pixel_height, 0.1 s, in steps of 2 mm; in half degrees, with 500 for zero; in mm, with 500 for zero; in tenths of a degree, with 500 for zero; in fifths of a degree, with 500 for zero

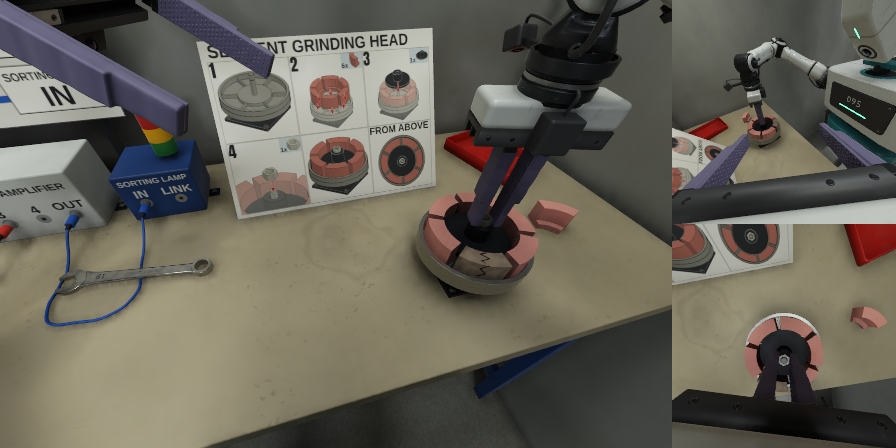R 213 269 279, 0 100 0, 100 0 -7, 18. L -96 83 252, 87 42 -25, -26 -3 -96, 128. Base. Head -3 46. Camera 1227, 0 72 70, 100 0 0

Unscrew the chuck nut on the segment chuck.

R485214479500490500482 L222080572 B500500500 E499500
